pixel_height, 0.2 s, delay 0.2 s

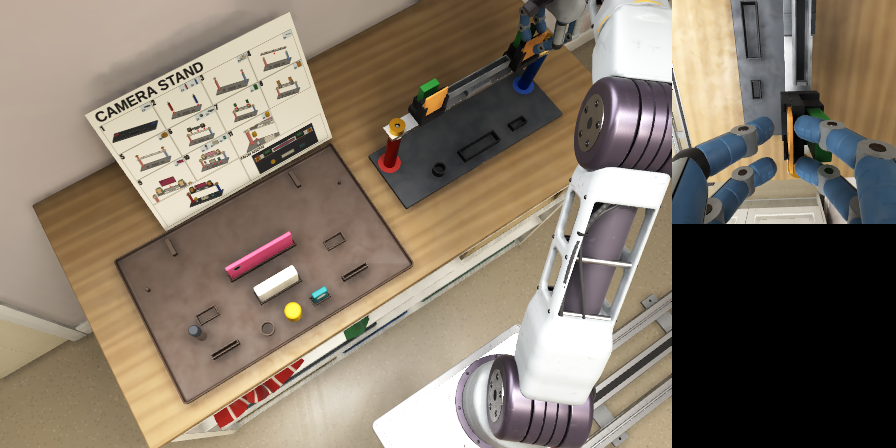R 393 849 687, -1 100 1, -53 -1 85, 14, tips 18 -14 146, 18 16 146, -18 16 146, -18 -14 146. Camera 1097, 0 94 34, 100 0 0

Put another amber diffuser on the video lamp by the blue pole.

R541035252500500500507t500497500i500506502m500505501r500497500
